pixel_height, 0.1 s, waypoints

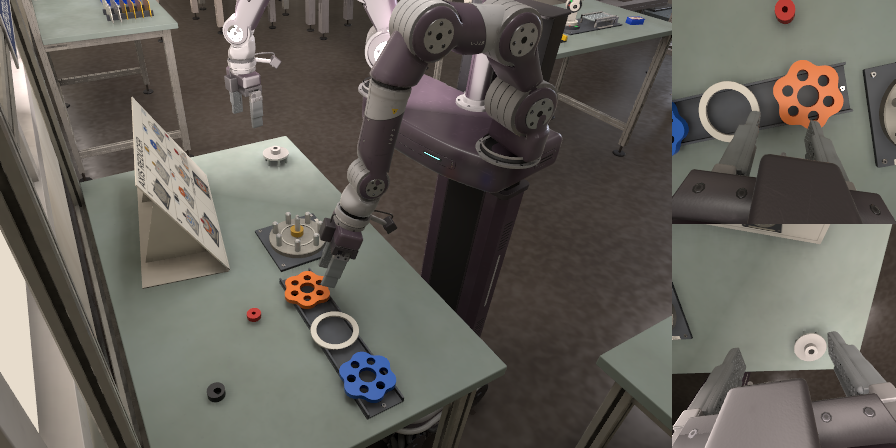R -222 601 1240, 0 100 0, -61 0 79, 94. L 0 710 757, -31 94 -12, -11 9 99, 52. Base. Camera 804, 1 61 79, 100 -2 0

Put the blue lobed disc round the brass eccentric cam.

R246114203500500500500 L331280089500490503500 B500500499
